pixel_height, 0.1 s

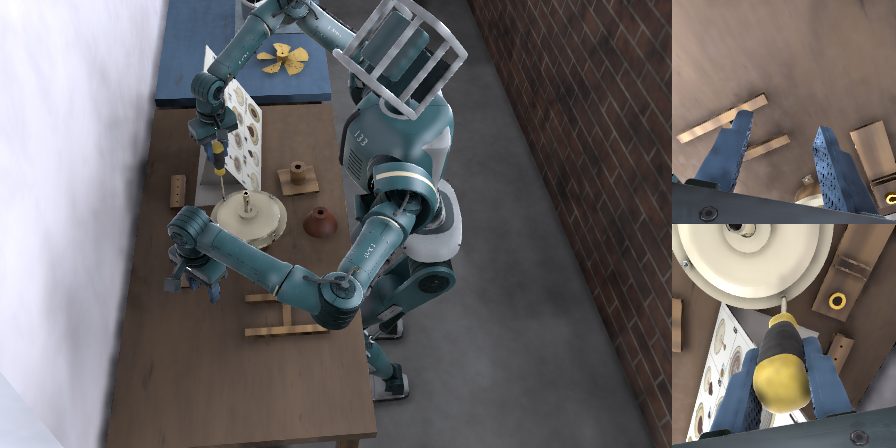R -271 1109 1160, -1 100 0, -79 -1 -61, 29. L -244 1091 732, 0 100 1, -82 -1 57, 46. Base. Camera 1371, 2 76 64, 100 -3 0

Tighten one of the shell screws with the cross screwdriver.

R217154258500500499471 L203289281 B500500500
